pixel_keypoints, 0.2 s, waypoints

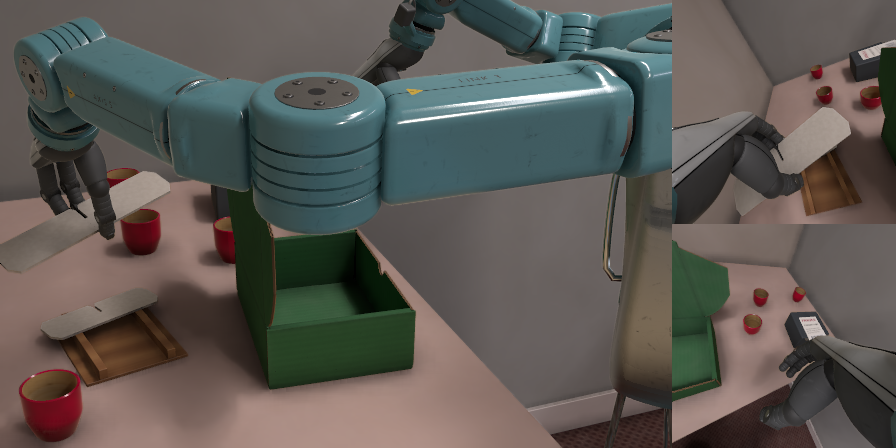R 62 -122 1184, 11 99 4, -78 6 62, 58, tips 15 10 124, 21 83 126, 4 83 125. L -262 -3 902, 19 85 49, 73 21 -65, 33, tips 15 -22 124, 21 -71 125, 4 -67 124. Base. Camera 525, 0 -92 -39

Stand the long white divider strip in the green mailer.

R524250504553362486520380477t500511500i500488500m500488500 L206265472264424484246416474t501489498i500508499m500500500
